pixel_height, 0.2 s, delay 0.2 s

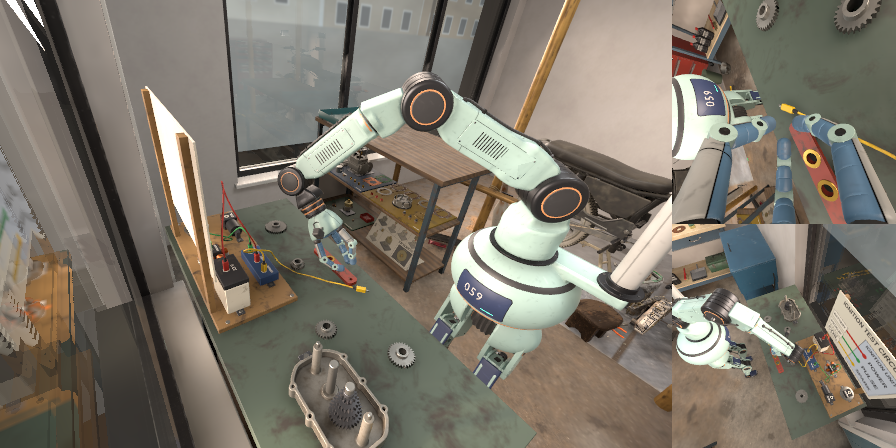R 78 534 639, 58 73 -35, -62 68 39, 23, tips 0 -19 146, 17 10 147, -17 10 146. Base. Camera 613, 5 55 84, 100 -9 0

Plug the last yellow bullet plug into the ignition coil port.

R348266066500500501501t500500500i500500500m500500500
